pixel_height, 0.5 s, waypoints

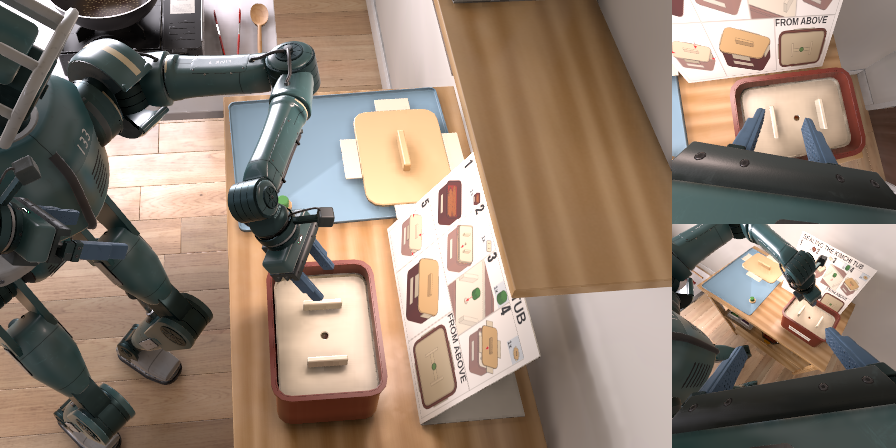R -295 893 587, 63 67 39, 71 -29 -63, 110. L 21 1129 661, 51 85 -15, -28 0 -96, 52. Base. Camera 1340, 3 82 56, 100 -4 0

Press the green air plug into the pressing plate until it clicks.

R092232446500500500500 L311208213502562504500 B500500500
